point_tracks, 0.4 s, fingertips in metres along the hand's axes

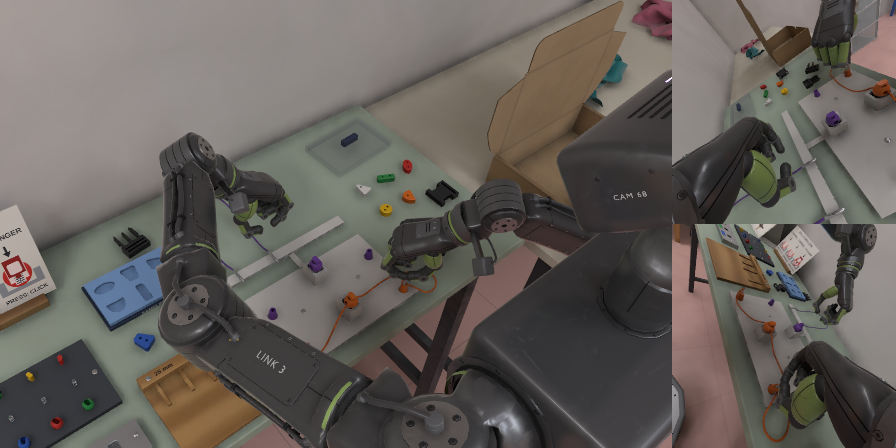R 115 92 1102, -12 66 74, -98 -19 1, 0, tips 17 40 105, 20 50 106, 7 44 68, -10 41 61, -21 41 55. L -120 10 1123, 2 72 69, -78 44 -44, 6, tips 17 -32 107, 18 -63 108, 6 -43 74, -10 -40 66, -21 -39 59. Base. Camera 901, 8 -67 -74
0: (418.5, 231.7, 1.012)
1: (408.8, 278.8, 1.102)
2: (397.2, 276.5, 1.102)
3 thumb: (0.017, 0.040, 0.105)
4 index: (0.020, 0.050, 0.106)
5 middle: (0.007, 0.044, 0.068)
6 ring: (-0.010, 0.041, 0.061)
7 little: (-0.021, 0.041, 0.055)
10: (258.0, 175.0, 1.041)
11: (258.7, 232.5, 1.118)
12: (271.4, 225.7, 1.129)
13 thumb: (0.017, -0.032, 0.107)
14 index: (0.018, -0.063, 0.108)
15 middle: (0.006, -0.043, 0.074)
16 ring: (-0.010, -0.040, 0.066)
17 little: (-0.021, -0.039, 0.059)
base: (0.000, 0.000, 0.000)

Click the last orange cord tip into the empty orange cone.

0: (417.2, 238.1, 1.023)
1: (408.2, 284.4, 1.112)
2: (396.6, 282.2, 1.113)
3 thumb: (0.021, 0.062, 0.090)
4 index: (0.025, 0.031, 0.091)
5 middle: (0.007, 0.044, 0.064)
6 ring: (-0.010, 0.043, 0.057)
7 little: (-0.022, 0.041, 0.053)
10: (258.0, 174.9, 1.041)
11: (258.7, 232.5, 1.118)
12: (271.4, 225.6, 1.130)
13 thumb: (0.018, -0.032, 0.107)
14 index: (0.017, -0.064, 0.108)
16 ring: (-0.010, -0.040, 0.065)
